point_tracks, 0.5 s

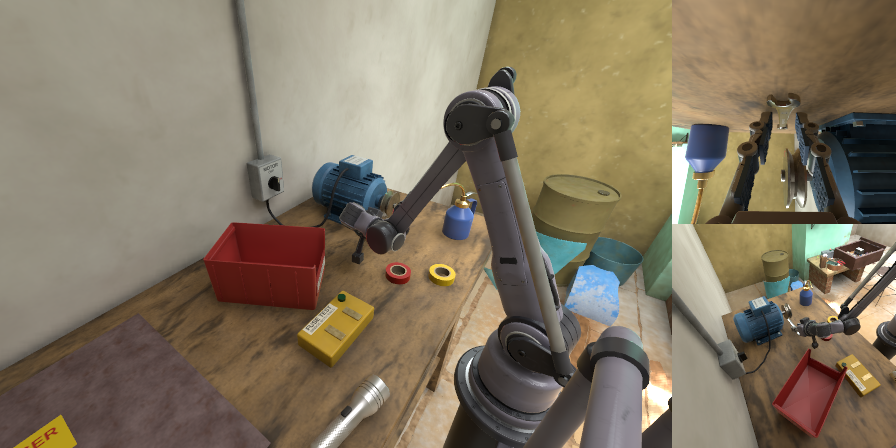R 136 32 903, 41 21 89, -84 -29 46, 28. Camera 528, 0 -85 -53
0: (368.7, 225.6, 0.797)
1: (389.5, 236.4, 0.892)
2: (374.5, 231.3, 0.914)

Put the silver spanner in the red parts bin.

0: (368.7, 225.8, 0.796)
1: (385.3, 235.2, 0.897)
2: (378.5, 232.9, 0.907)
